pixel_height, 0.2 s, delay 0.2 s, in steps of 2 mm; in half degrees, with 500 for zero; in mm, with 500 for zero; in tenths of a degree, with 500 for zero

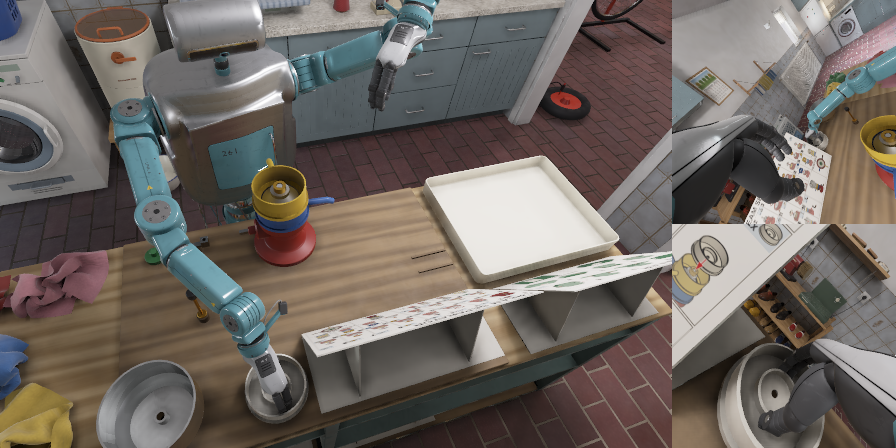R -97 926 249, 0 100 0, 45 0 -89, 61, tips 15 9 125, 24 84 126, 7 85 125. L 112 453 677, -7 98 -16, 41 18 90, 37, tips 15 -21 124, 24 -73 125, 7 -73 125. Base. Camera 1767, 3 79 61, 100 -4 0

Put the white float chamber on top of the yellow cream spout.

R264364457500485500485t501516499i499492500m500491499 L381097657500500500499t500500500i500500500m500501500 B500500500
